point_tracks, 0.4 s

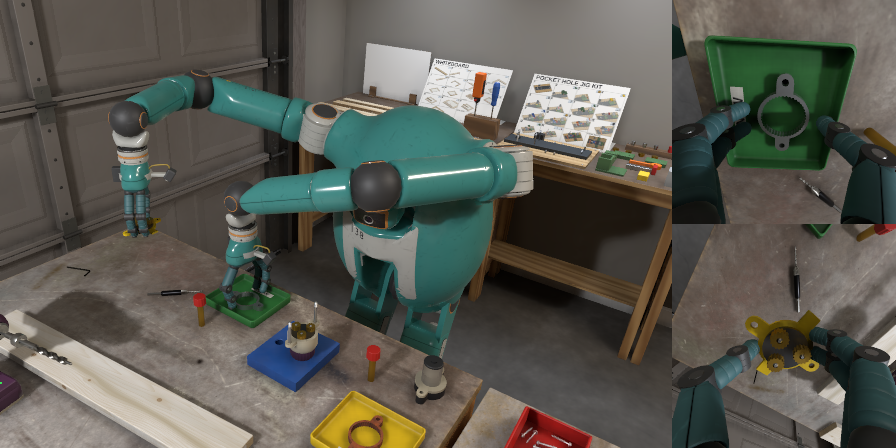R -426 -1 1173, -4 89 45, 13 45 -88, 50, tips 0 -34 145, 12 33 147, -12 34 146. L -202 156 1197, -4 89 45, -58 35 -74, 70, tips 0 44 145, 12 -43 147, -12 -43 147. Base. Camera 721, 4 -89 -45
0: (134.7, 171.4, 1.119)
1: (144.7, 215.5, 1.204)
2: (138.6, 229.7, 1.142)
3: (0.000, -0.034, 0.145)
4: (0.012, 0.033, 0.147)
5: (-0.012, 0.034, 0.146)
10: (242.8, 246.0, 1.142)
11: (230.7, 301.7, 1.164)
12: (258.7, 283.8, 1.230)
13: (0.000, 0.044, 0.145)
14: (0.012, -0.043, 0.147)
15: (-0.012, -0.043, 0.147)
base: (0.000, 0.000, 0.000)

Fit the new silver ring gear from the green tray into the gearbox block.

0: (134.7, 171.1, 1.119)
1: (144.1, 216.6, 1.197)
2: (139.3, 227.8, 1.149)
3: (0.000, -0.026, 0.144)
4: (0.012, 0.026, 0.145)
5: (-0.012, 0.027, 0.145)
10: (243.3, 249.7, 1.146)
11: (236.3, 301.9, 1.179)
12: (254.3, 290.3, 1.222)
13: (0.000, 0.030, 0.145)
14: (0.012, -0.030, 0.147)
15: (-0.012, -0.029, 0.147)
